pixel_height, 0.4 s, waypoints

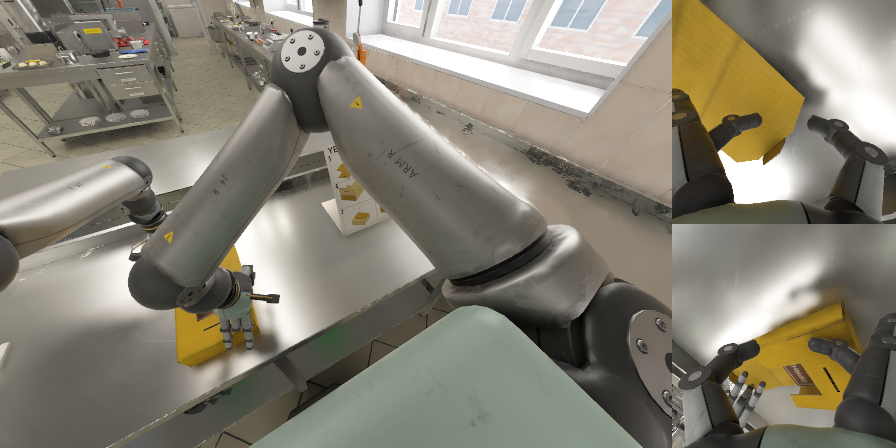R -215 534 239, -6 94 34, -2 34 -94, 51, tips 0 -35 132, 23 101 130, 0 34 133, -23 102 129. L -444 575 381, 9 99 -5, -89 10 45, 48, tips 0 35 133, 23 -101 131, 0 -31 133, -23 -101 131. Base. Camera 604, 0 74 68, 100 0 0

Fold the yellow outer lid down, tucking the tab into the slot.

R248298065501500500508t500500500i500501499m500508503r500500500 L188259028500500500503t500501499i500499498m500497500r500499498
